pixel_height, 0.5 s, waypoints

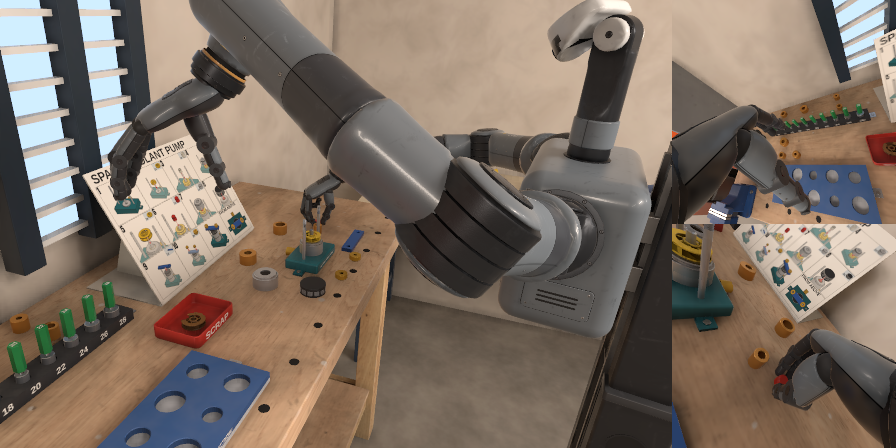R -27 570 1306, 0 100 -1, -98 0 -19, 10, tips 17 32 123, 25 58 124, 6 58 124, -13 40 66. L -196 215 600, 0 100 0, 98 0 19, 96, tips 17 13 122, 29 -106 123, 6 -107 125, -18 -107 121. Base. Camera 588, 2 41 91, 100 -5 0

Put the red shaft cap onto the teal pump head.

R317209051500500500490t502516494i499492497m500492497r500500495 L175180373 B500500500
